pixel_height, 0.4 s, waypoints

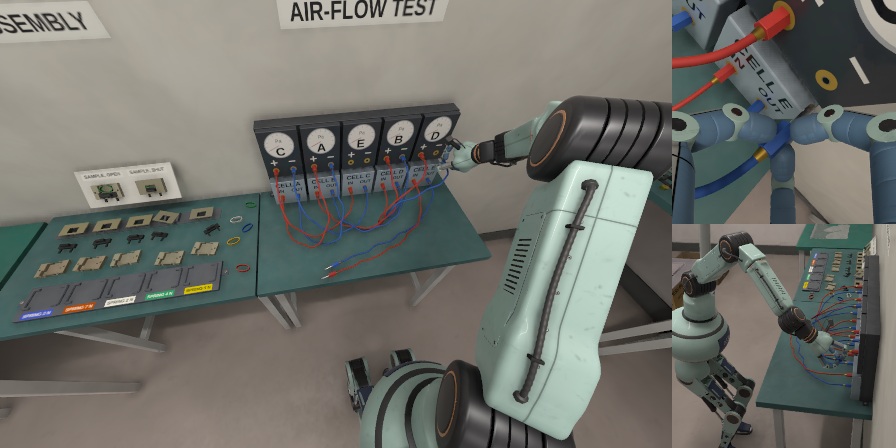R 392 528 662, -24 72 65, 84 -18 51, 12, tips 0 -15 132, 11 7 132, -13 6 132. Base. Head -10 54. Camera 693, 0 81 59, 100 0 0

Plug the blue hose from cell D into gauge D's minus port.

R441160163498495500488t500504498i495498497m505495497 B500500500 E499499
